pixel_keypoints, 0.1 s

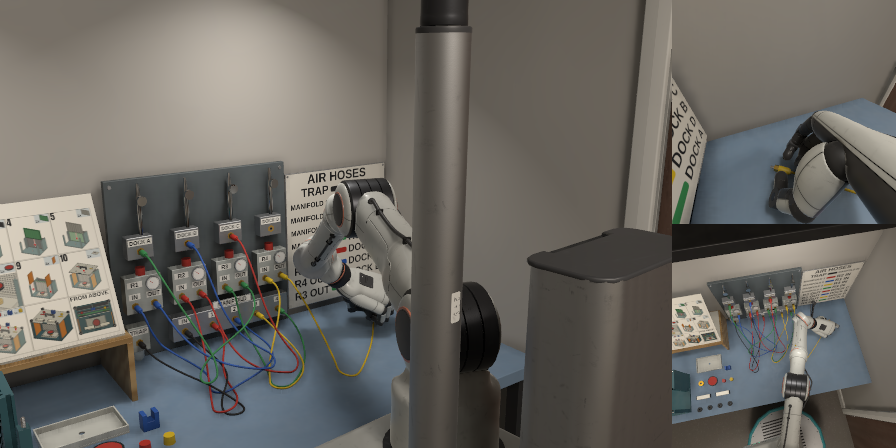R 95 231 1799, 4 65 76, 100 2 -7, 11, tips 25 44 155, 25 90 157, 9 62 105, -14 57 93, -31 56 85. Base. Camera 689, -1 -97 -25

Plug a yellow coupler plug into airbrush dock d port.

R535592500530630500539630500i499500500m500500500r500500499l500500500 B500500500
